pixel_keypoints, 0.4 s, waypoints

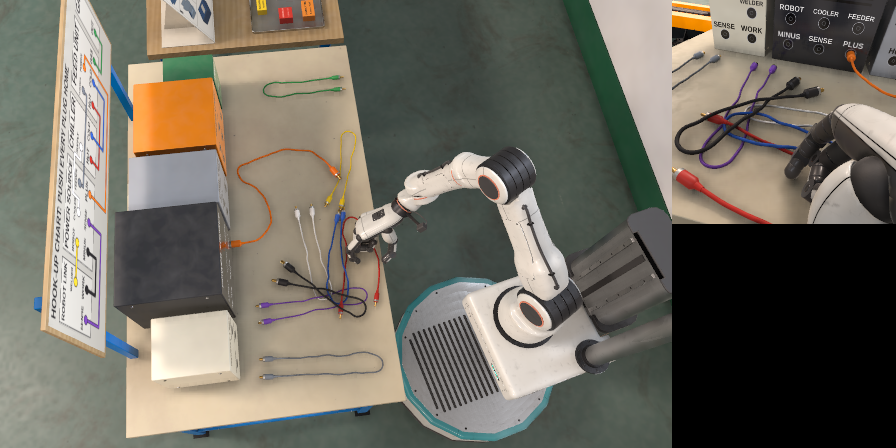R 109 113 1761, -1 78 63, -100 3 -6, 39, tips 21 25 166, 21 110 168, 9 62 106, -14 57 94, -30 55 84. Base. Camera 1683, 3 -38 -93

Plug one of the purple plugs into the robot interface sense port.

R536502477547547478524549478t500500500i500500500m500500500r500500500l500500500 B500501500
